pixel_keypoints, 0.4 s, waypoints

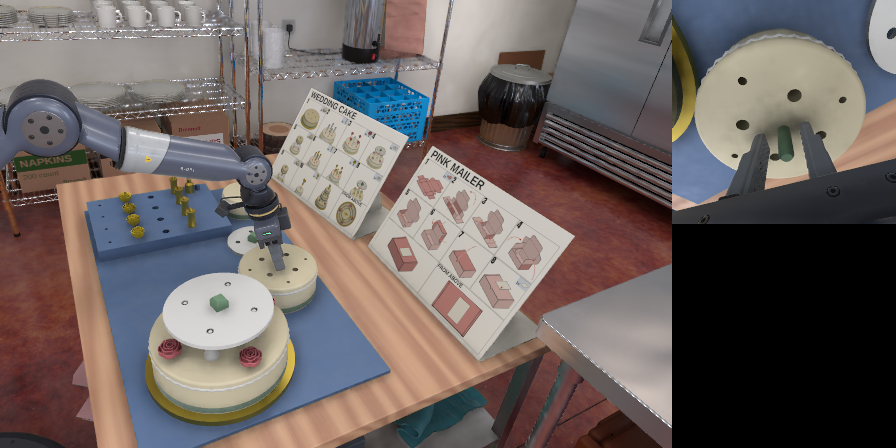R -122 74 1061, 17 81 57, -16 -54 82, 33. Base. Camera 1502, 9 -84 -53

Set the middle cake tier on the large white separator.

R428481500443553513442545488 B500500499
